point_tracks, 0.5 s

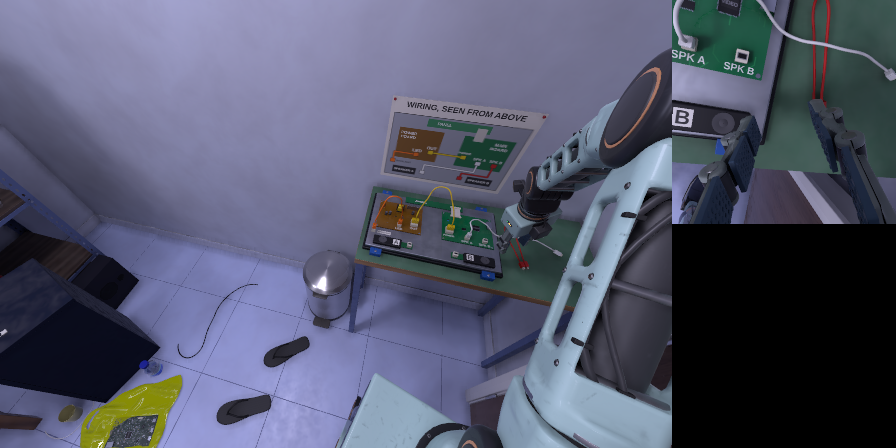R 499 54 761, 29 48 83, 92 -38 -10, 50. Base. Camera 739, 0 -63 -78
0: (524.7, 221.7, 0.662)
1: (500.1, 246.9, 0.765)
2: (524.7, 237.7, 0.758)
base: (0.000, 0.000, 0.000)

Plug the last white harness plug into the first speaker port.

0: (537.6, 213.5, 0.703)
1: (527.5, 252.4, 0.764)
2: (543.1, 237.9, 0.779)
